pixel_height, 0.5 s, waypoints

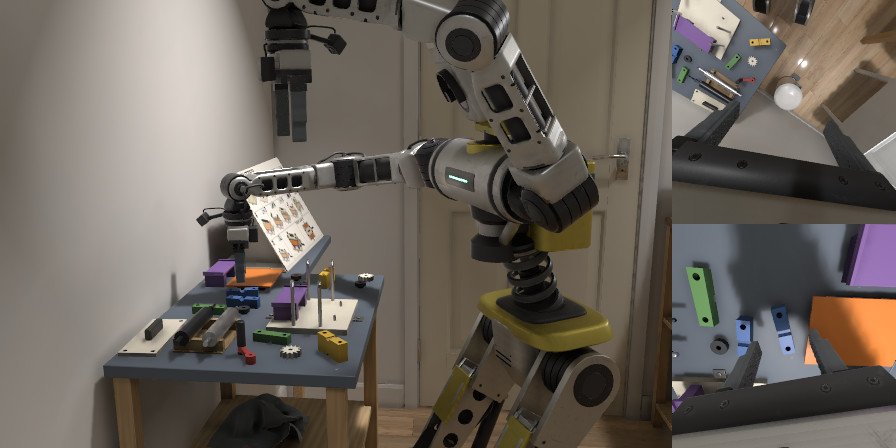R -238 449 1541, 0 100 0, -11 0 99, 62. L -72 78 1053, 0 100 0, 27 0 -96, 110. Base. Camera 511, -1 21 98, 100 2 0

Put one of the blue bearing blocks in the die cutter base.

R241286026501500501474 L290130433 B500500500
